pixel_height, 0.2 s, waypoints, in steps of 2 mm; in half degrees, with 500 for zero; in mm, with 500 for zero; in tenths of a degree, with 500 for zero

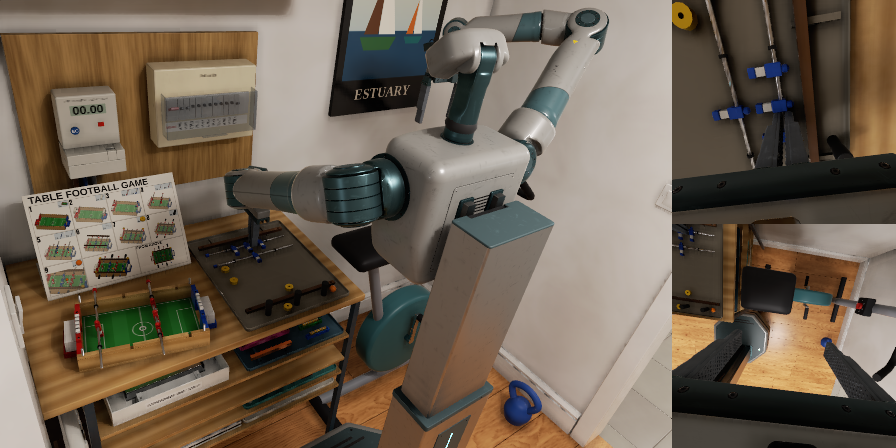R 388 527 1529, 0 100 0, 82 0 57, 128. L -153 1046 1468, 0 100 0, -57 0 82, 5. Base. Camera 1903, 7 53 84, 99 -14 0

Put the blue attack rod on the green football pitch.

R434115688500500500500 L252241429500500500495 B500500500
